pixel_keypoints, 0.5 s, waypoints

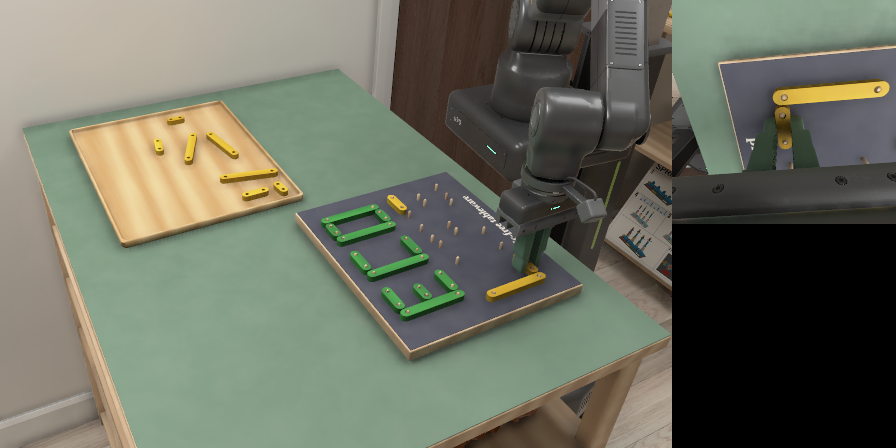R 271 51 996, -4 80 59, -88 25 -40, 13. Base. Camera 654, 3 -81 -59

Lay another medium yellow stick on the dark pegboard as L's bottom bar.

R706449501700547503676559498 B500500500
